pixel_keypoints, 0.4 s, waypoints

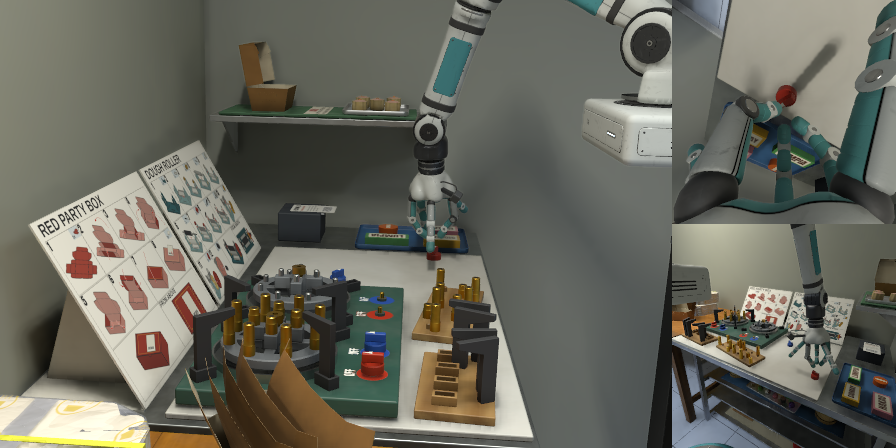R 225 17 1848, 8 91 40, -89 -12 44, 19, tips 0 -18 147, 113 -37 129, 10 14 146, -10 14 147, -113 -36 129. Base. Camera 525, 2 -97 -24

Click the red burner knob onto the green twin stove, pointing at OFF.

R594449505605523505587519506t500500500i501499499m501500500r500500500l500500500 B500500500
